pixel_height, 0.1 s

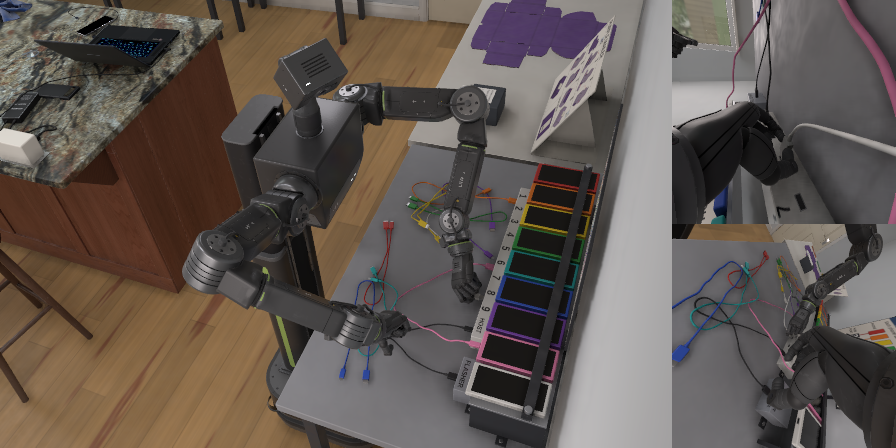R -5 1209 813, 31 94 -13, 40 0 92, 16, tips 14 19 91, 14 59 92, 6 37 62, -8 34 55, -18 33 50. L 207 1350 1027, 57 74 -35, 54 -1 84, 5, tips 15 -26 91, 15 -50 92, 5 -38 52, -8 -36 47, -18 -35 42. Base. Camera 1370, -8 71 70, 99 11 0

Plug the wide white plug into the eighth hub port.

R395341160500500500501t500500500i500500500m500500500l500500500 L478297020501500499495t501486493i503513493m500500500r500500500l501501500 B500500500
